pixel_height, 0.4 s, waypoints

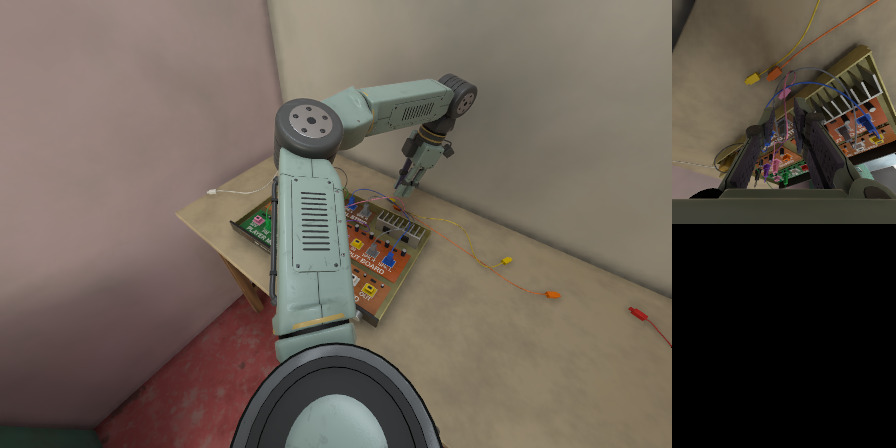R 184 442 532, -26 96 -5, 18 0 -98, 24. Base. Camera 548, 0 75 67, 100 0 0

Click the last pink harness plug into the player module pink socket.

R397194077501500500497 B500500500
